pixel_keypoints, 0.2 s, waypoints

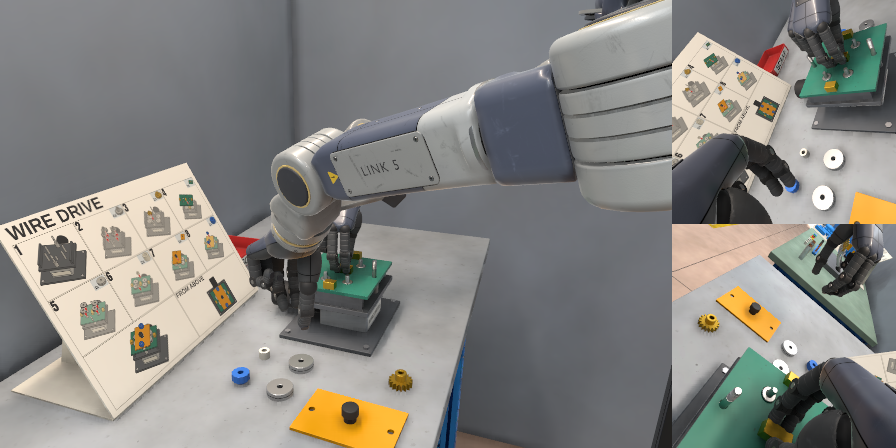R 15 72 924, -1 95 30, -36 27 -89, 9, tips 15 35 124, 23 58 125, 6 58 125, -10 40 63, -21 39 57. L -51 109 657, 0 94 33, 42 30 -86, 38, tips 15 -20 124, 24 -73 126, 7 -73 125, -10 -40 65, -22 -39 59. Base. Camera 486, 0 -94 -33

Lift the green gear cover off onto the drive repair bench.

R508459499509553495504558503t503522491i498487495m499487494r500500497l501500498 L458490495469638495453608496t500500500r500500500l500500500 B500500500
